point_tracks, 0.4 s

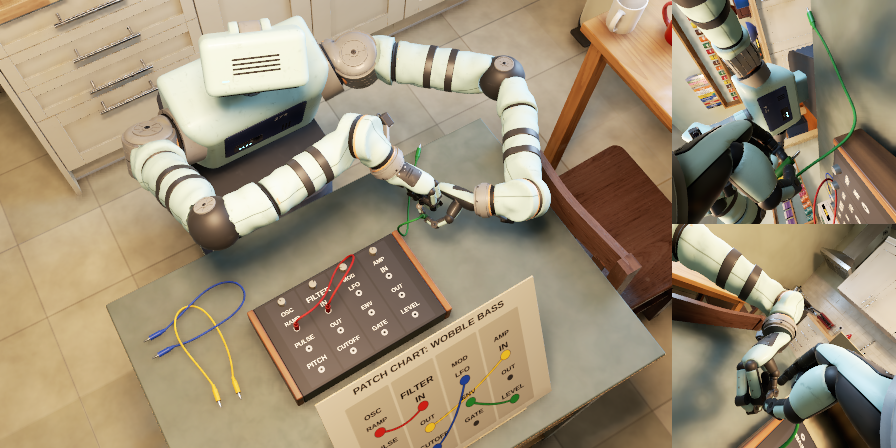R 166 -46 1395, 21 45 87, 84 37 -40, 12, tips 13 22 104, 12 57 105, 5 36 63. L 164 -11 1434, -74 62 26, 57 78 -26, 1, tips 15 -29 91, 16 -46 91, 6 -38 53. Base. Camera 1414, -2 -45 -89
0: (415.6, 165.6, 1.291)
1: (415.6, 195.7, 1.401)
2: (430.6, 201.6, 1.388)
3: (0.013, 0.022, 0.104)
4: (0.012, 0.057, 0.105)
5: (0.005, 0.036, 0.063)
10: (468.4, 177.5, 1.403)
11: (423.0, 221.3, 1.431)
12: (416.6, 212.9, 1.437)
13: (0.015, -0.029, 0.091)
14: (0.016, -0.046, 0.091)
15: (0.006, -0.038, 0.053)
base: (0.000, 0.000, 0.000)

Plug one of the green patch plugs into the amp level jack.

0: (415.8, 178.7, 1.297)
1: (414.5, 206.2, 1.409)
2: (429.5, 212.2, 1.397)
4: (0.013, 0.057, 0.105)
10: (468.3, 177.5, 1.403)
11: (422.9, 221.2, 1.431)
12: (416.6, 213.0, 1.437)
13: (0.016, -0.035, 0.088)
14: (0.017, -0.040, 0.088)
15: (0.006, -0.037, 0.053)
